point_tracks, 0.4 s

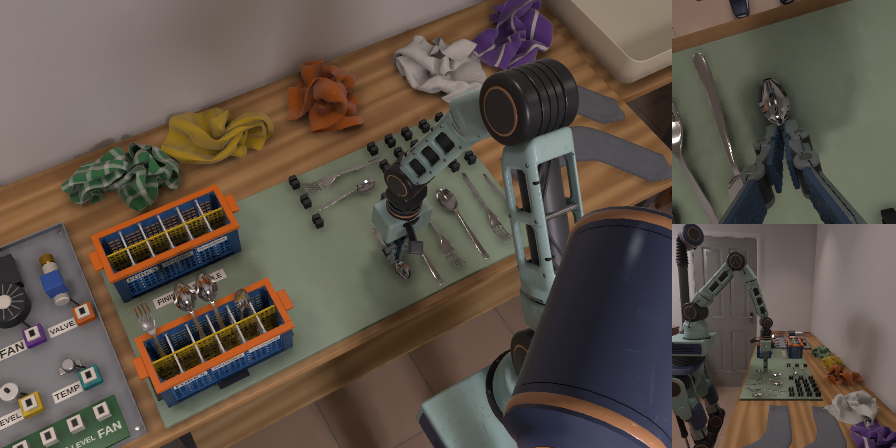R 117 60 1433, -3 51 86, -88 40 -27, 4. Base. Camera 2134, 2 -51 -86
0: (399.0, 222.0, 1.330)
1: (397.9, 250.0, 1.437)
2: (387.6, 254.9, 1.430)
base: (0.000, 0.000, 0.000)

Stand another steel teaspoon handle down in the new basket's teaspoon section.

0: (399.0, 210.3, 1.287)
1: (399.5, 241.2, 1.392)
2: (391.1, 246.0, 1.386)
